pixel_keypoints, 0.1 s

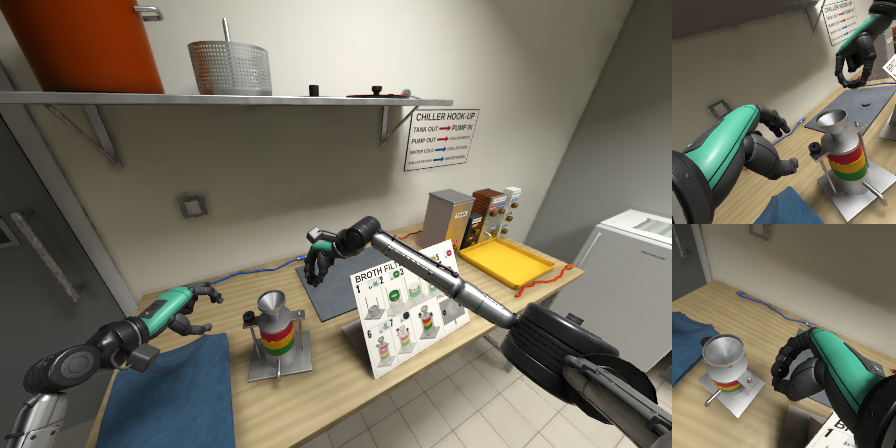R -62 146 607, -31 90 31, -45 -43 78, 22, tips 15 27 124, 24 64 125, 7 64 125, -10 43 56, -22 42 51. L -282 200 504, 31 50 81, -5 86 -51, 43, tips 15 -18 124, 24 -75 126, 6 -77 125, -10 -40 66, -21 -39 60. Base. Camera 684, 0 -89 -46

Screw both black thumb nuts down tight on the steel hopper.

R483536495473599499470590478t501515496i498490497m500495498r500500500l500500500 L335605529377646521382609520t500498500i500502500m500504500r500500500l500500500 B500500500
